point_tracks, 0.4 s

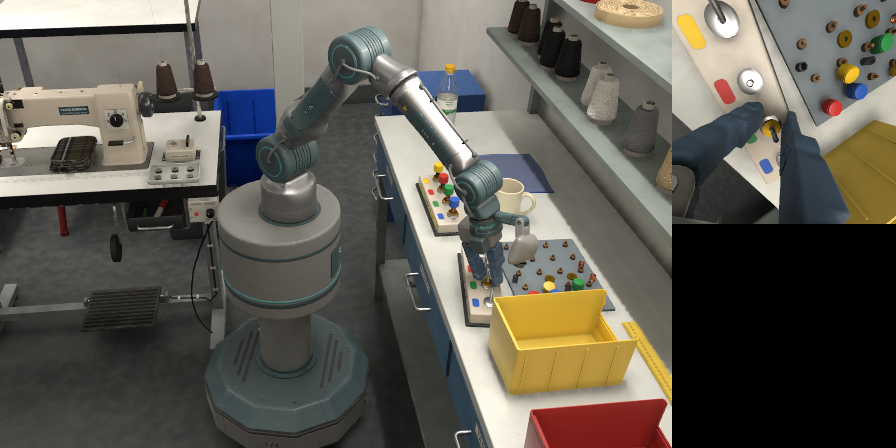R 354 120 1546, 26 82 51, 73 18 -66, 27. Camera 1025, 0 -83 -56
0: (486.3, 233.3, 1.485)
1: (484.9, 274.6, 1.562)
2: (503.6, 279.6, 1.530)

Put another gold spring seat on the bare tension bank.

0: (487.1, 227.1, 1.476)
1: (485.7, 269.0, 1.552)
2: (504.5, 273.8, 1.521)
